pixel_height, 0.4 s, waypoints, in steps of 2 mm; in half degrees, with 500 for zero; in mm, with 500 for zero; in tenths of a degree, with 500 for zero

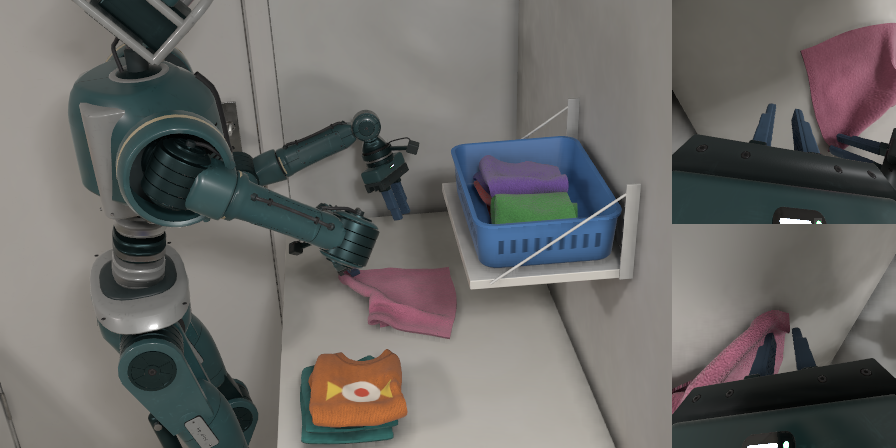R -47 1053 1743, 23 82 52, -29 -46 84, 24. L 69 977 1833, 31 93 -20, -55 0 -84, 24. Base. Camera 1845, -4 48 88, 100 8 0

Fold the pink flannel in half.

R349250418500503503500 L399210434500506501524 B500500500
